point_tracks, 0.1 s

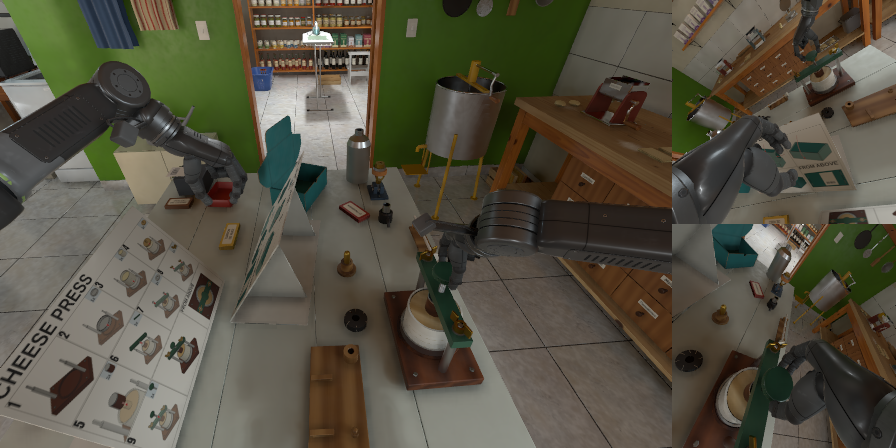R 219 90 598, 0 79 61, 13 -61 79, 46, tips 13 15 124, 23 77 126, 5 75 125, -10 43 56, -22 42 51. L -223 -52 597, 0 78 62, -95 18 -23, 31, tips 15 -24 124, 23 -70 125, 6 -70 125, -10 -40 66, -22 -40 59. Base. Camera 666, 0 -79 -62
0: (464.4, 219.9, 0.525)
1: (451.1, 282.5, 0.572)
2: (445.7, 257.6, 0.624)
3: (0.013, 0.015, 0.124)
4: (0.023, 0.077, 0.126)
5: (0.005, 0.075, 0.125)
6: (-0.010, 0.043, 0.056)
7: (-0.022, 0.042, 0.051)
10: (203.0, 136.3, 0.523)
11: (205.5, 198.2, 0.591)
12: (233.1, 193.9, 0.603)
13: (0.015, -0.024, 0.124)
14: (0.023, -0.070, 0.125)
15: (0.006, -0.070, 0.125)
16: (-0.010, -0.040, 0.066)
17: (-0.022, -0.040, 0.059)
base: (0.000, 0.000, 0.000)

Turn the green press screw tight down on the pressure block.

0: (461.5, 220.0, 0.527)
1: (440.6, 277.2, 0.584)
2: (451.0, 262.1, 0.616)
3: (0.020, 0.030, 0.122)
4: (0.023, 0.072, 0.124)
5: (0.006, 0.070, 0.124)
6: (-0.011, 0.042, 0.056)
7: (-0.021, 0.042, 0.051)
10: (202.6, 136.5, 0.523)
11: (205.3, 198.3, 0.592)
12: (232.7, 194.0, 0.603)
16: (-0.010, -0.040, 0.065)
17: (-0.021, -0.040, 0.059)
